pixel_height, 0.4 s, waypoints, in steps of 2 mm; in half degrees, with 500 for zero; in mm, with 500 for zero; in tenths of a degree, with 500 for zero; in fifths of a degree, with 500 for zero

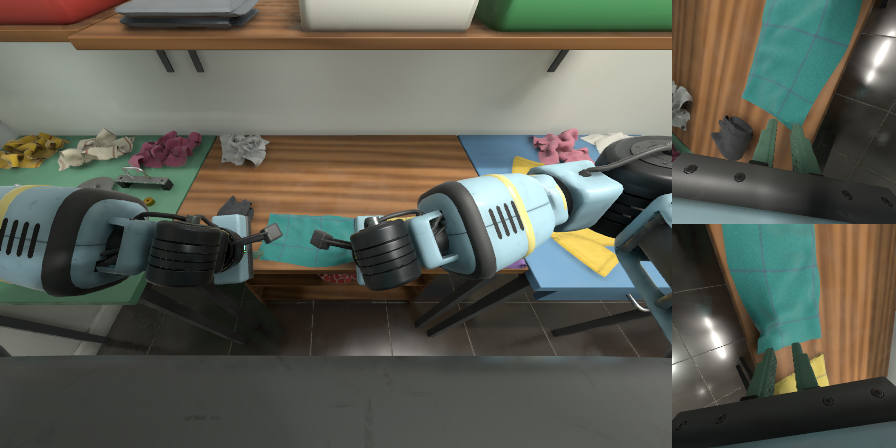R 57 419 239, -1 85 53, -3 -53 85, 21. L -170 421 242, 7 85 53, 8 52 -85, 19. Base. Head 0 54. Camera 1271, 0 81 58, 100 0 0

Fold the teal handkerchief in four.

R359229432488473482504 L262243429491476491505
